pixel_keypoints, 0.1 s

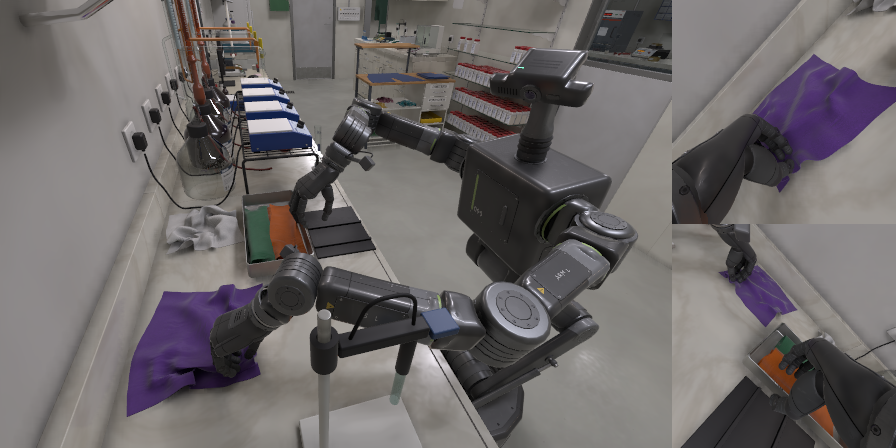R -53 -12 798, -2 82 57, -89 25 -39, 39, tips 14 20 124, 21 74 125, 4 74 126, -13 74 122, -27 77 109. L -170 236 584, -4 82 57, 100 1 6, 5, tips 15 -37 124, 21 -58 125, 4 -56 125, -12 -52 122, -28 -54 109. Base. Camera 547, 2 -82 -57

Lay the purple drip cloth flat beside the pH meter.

R477426500490487502466497498t500500500i500500500m500500500r500499500l500500500 L409632494426696496409697495t500500500i500500500m500500500r500500500l500500500 B500500500
